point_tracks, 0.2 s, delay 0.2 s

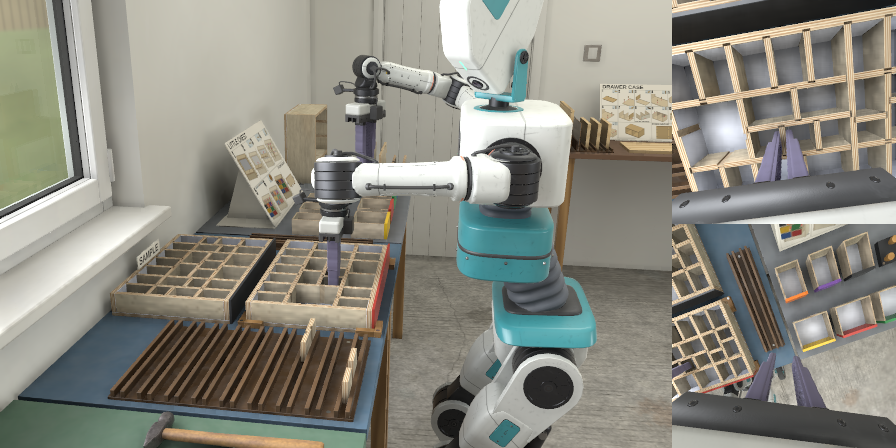R 82 -174 1872, 0 95 31, 61 -25 76, 30. L -5 133 1588, 0 95 31, 17 -31 94, 9. Base. Camera 666, 0 -95 -32
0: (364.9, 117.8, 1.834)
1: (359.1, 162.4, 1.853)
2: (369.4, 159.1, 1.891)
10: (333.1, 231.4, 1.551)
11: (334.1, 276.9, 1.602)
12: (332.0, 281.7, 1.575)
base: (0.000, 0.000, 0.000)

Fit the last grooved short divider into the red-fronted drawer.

0: (364.8, 117.8, 1.834)
1: (359.0, 162.3, 1.853)
2: (369.4, 159.1, 1.891)
10: (332.8, 231.9, 1.550)
11: (334.5, 275.8, 1.611)
12: (330.9, 283.9, 1.564)
